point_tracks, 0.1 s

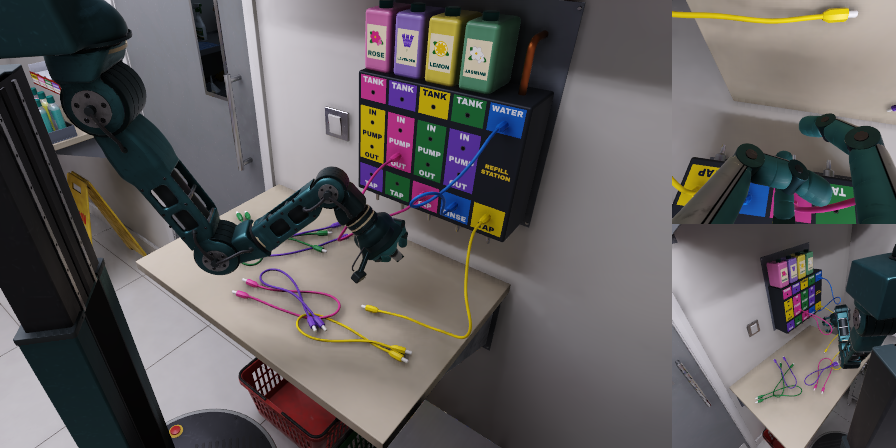R 133 65 1020, 46 38 80, -50 -63 59, 37, tips 0 30 106, 22 13 153, -22 13 152. Base. Camera 1713, -2 -83 -56
0: (374.5, 232.7, 0.924)
1: (404.3, 262.0, 1.003)
2: (388.9, 244.4, 1.037)
3: (0.000, 0.030, 0.106)
4: (0.022, 0.013, 0.153)
5: (-0.022, 0.013, 0.152)
base: (0.000, 0.000, 0.000)

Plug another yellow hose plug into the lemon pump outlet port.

0: (379.4, 240.9, 0.938)
1: (400.7, 271.0, 1.025)
2: (383.9, 253.6, 1.055)
3: (0.000, 0.029, 0.106)
4: (0.022, 0.013, 0.152)
5: (-0.022, 0.013, 0.151)
